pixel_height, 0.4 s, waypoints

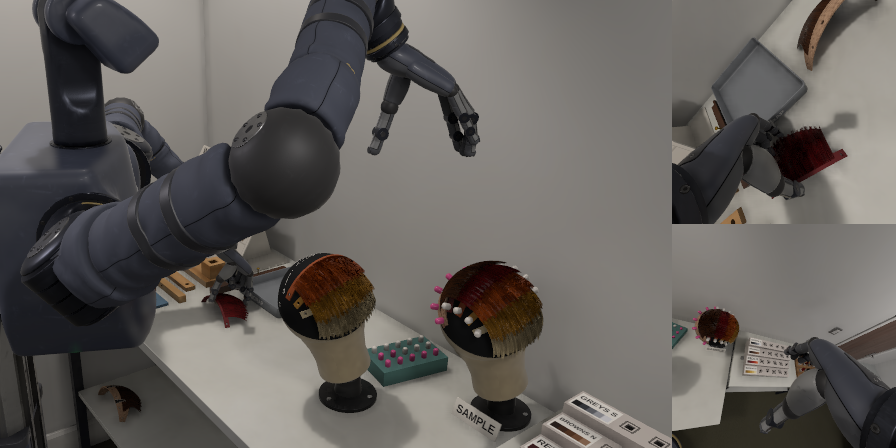R 115 231 897, 0 100 0, 98 0 21, 96, tips 15 -12 123, 21 106 124, 4 106 125, -13 107 122, -28 104 102. L -240 813 1582, -28 94 -17, -81 -33 -49, 53, tips 15 -1 125, 15 -93 126, 6 -44 71, -10 -40 63, -21 -40 56. Base. Camera 849, 1 36 93, 100 -3 0

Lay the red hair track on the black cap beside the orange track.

R418144618 L229286068501504498485t500489500i501511501m500500496r500500496l500499497
